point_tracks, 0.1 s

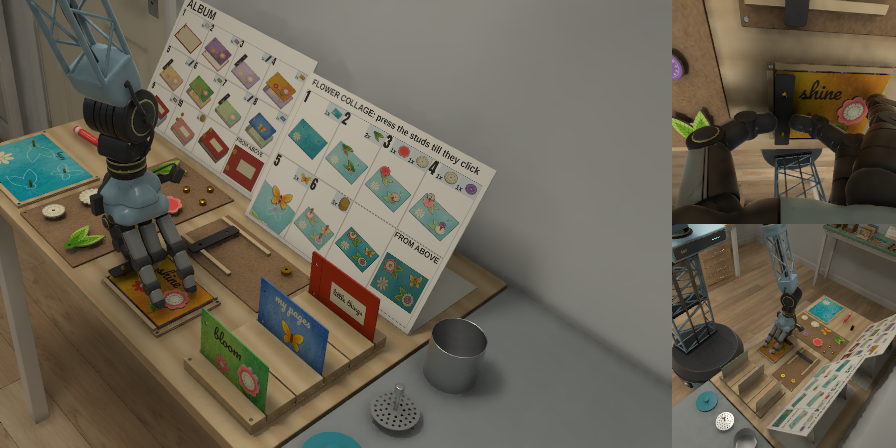R -336 64 1248, -6 84 54, 69 43 -58, 14, tips 0 -21 158, 30 110 168, 0 17 161, -30 113 167. Base. Camera 1666, 10 -80 -59
0: (129.7, 200.5, 1.183)
1: (130.6, 256.6, 1.258)
2: (141.5, 265.9, 1.239)
3: (0.000, -0.021, 0.158)
4: (0.030, 0.110, 0.168)
5: (0.000, 0.017, 0.161)
6: (-0.030, 0.113, 0.167)
base: (0.000, 0.000, 0.000)

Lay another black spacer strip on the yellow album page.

0: (129.9, 203.7, 1.187)
1: (133.1, 261.4, 1.258)
2: (139.4, 266.8, 1.246)
3: (0.000, -0.018, 0.156)
5: (0.000, 0.013, 0.159)
6: (-0.030, 0.116, 0.164)
